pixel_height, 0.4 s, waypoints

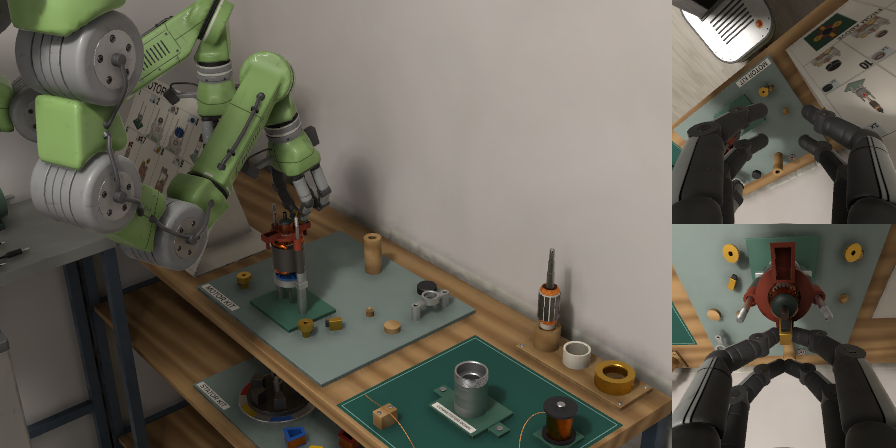R -81 738 1483, 19 97 14, -60 0 80, 6, tips 19 -9 146, 18 13 146, -18 5 145, -18 -5 145. L -228 686 1588, 1 100 0, -1 0 100, 33, tips 18 25 146, 18 -24 146, -18 -25 147, -18 24 147. Base. Camera 927, -2 46 89, 100 5 0

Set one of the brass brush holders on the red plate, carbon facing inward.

R308209186500500500494t500518490i500472485m500476485r500526484 L224158242500500500500t500501500i500499500m500501500r500499500 B500500500
